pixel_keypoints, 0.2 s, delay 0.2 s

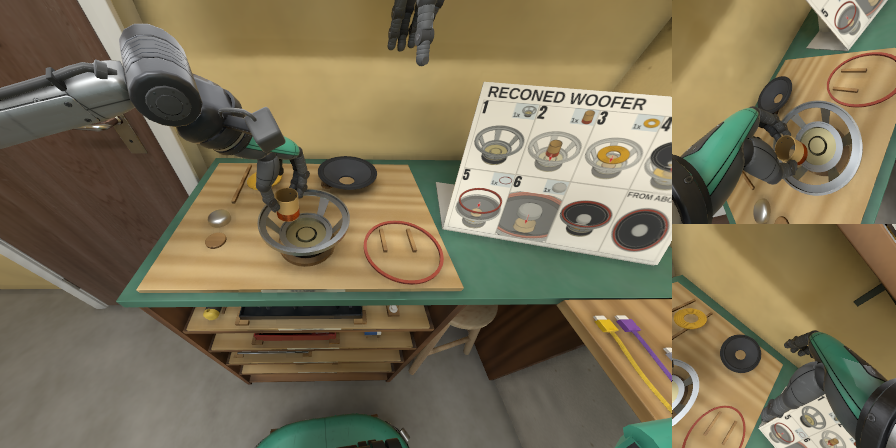R 104 -256 324, -2 70 72, -11 -71 69, 96, tips 15 -12 123, 21 106 124, 4 106 125, -13 107 122, -28 104 102. L -88 -47 391, -3 69 72, -56 59 -59, 35, tips 14 -21 124, 24 -71 126, 6 -71 125, -10 -43 56, -22 -42 51. Camera 378, 2 -70 -72

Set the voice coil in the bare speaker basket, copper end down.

R598089499 L463395570461493569476475543t501487497i499507499m500505498r500500500l501501500
